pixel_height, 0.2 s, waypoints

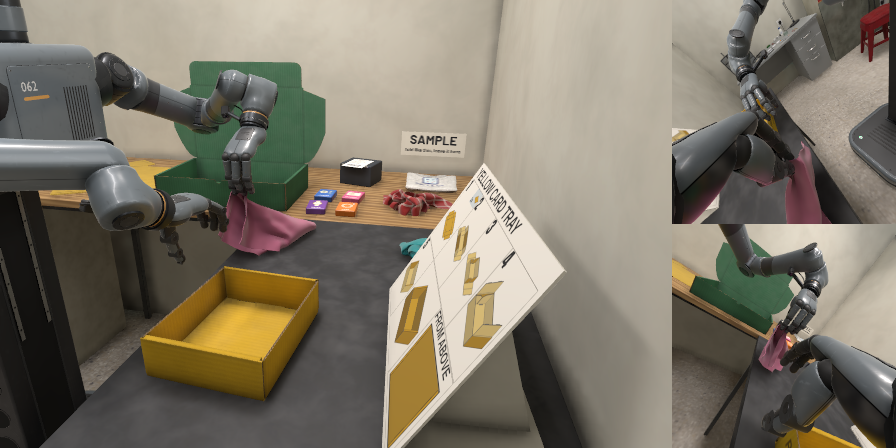R -262 330 784, 9 91 41, 39 -41 83, 73, tips 17 2 123, 28 91 125, 6 92 124, -17 91 121. L -214 287 981, 0 100 0, 23 0 97, 0, tips 17 -39 124, 24 -52 125, 6 -49 125, -13 -47 121. Base. Camera 444, 0 35 93, 100 -1 0

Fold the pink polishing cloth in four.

R190241109499492494501t500500500i500500499m500500500r500500500 L235188153500509500500t501487496i499508497m500505497r500500500
